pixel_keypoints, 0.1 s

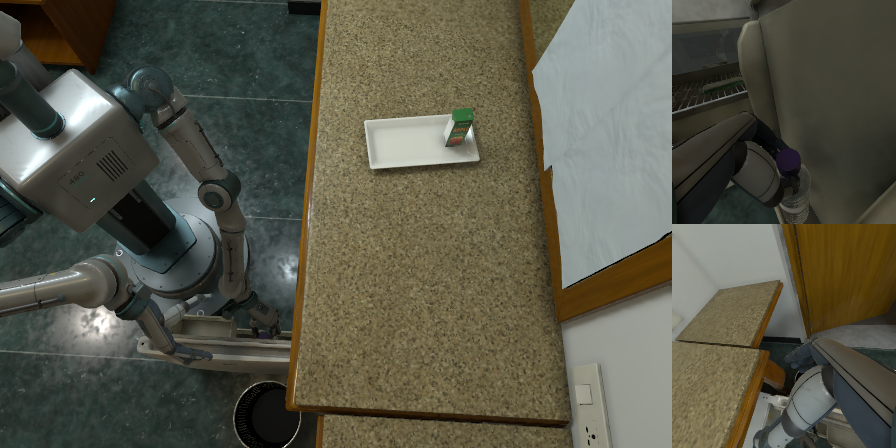R -249 201 901, 75 0 66, -2 100 3, 93, tips 15 -10 122, 21 103 119, 4 105 123, -13 105 119, -28 101 98. L -230 363 1503, -12 78 61, -97 -22 9, 26, tips 15 -26 122, 21 -69 123, 4 -66 123, -13 -61 120, -28 -64 108. Camera 1821, 0 -37 -93

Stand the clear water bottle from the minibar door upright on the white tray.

L429629499424664498433667499t502480493i499514496m500506497r500499500l500500500
